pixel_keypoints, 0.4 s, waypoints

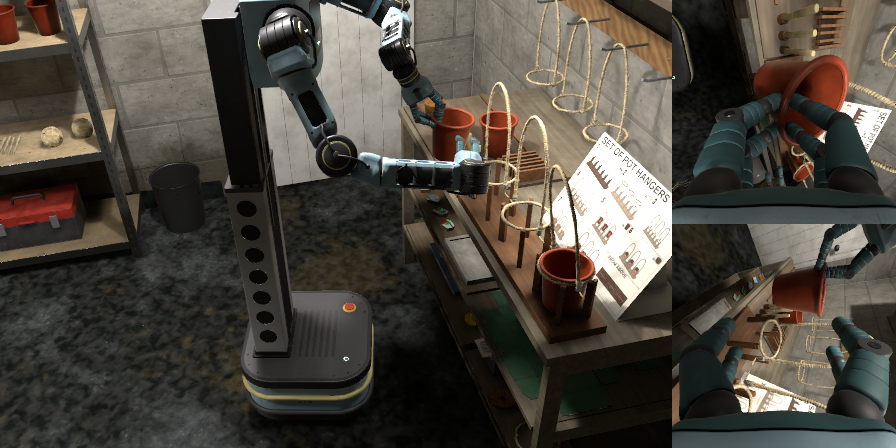R 315 -154 1737, 5 -23 97, 14 -96 -24, 100, tips 19 -58 131, 19 58 131, -19 58 131, -19 -58 131. L 268 -289 1896, 53 66 53, 84 -48 -24, 2, tips 18 11 130, 19 -8 130, -19 -9 131, -19 8 131. Base. Camera 1931, -7 -81 -59

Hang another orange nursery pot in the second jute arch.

R631421498619446499629372497t500500500i500500500m500499500r500501500 L576293498599341498595346497t500496499i499505498m499506498r499492496 B518419501
